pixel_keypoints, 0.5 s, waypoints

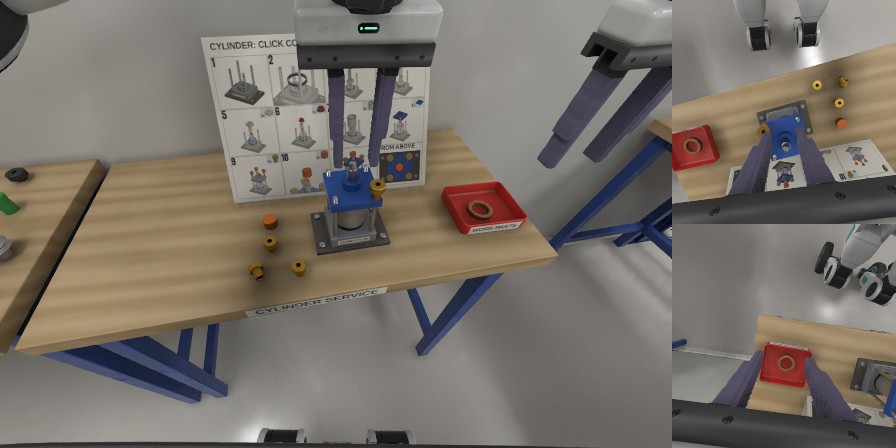R 326 -97 374, 0 64 77, -98 14 -12, 62. L 27 -93 370, 0 64 77, -100 5 -4, 36. Base. Head 0 50. Camera 425, 0 -64 -77

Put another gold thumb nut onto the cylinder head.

R813248500 L474295558472444502488406583 B500500500
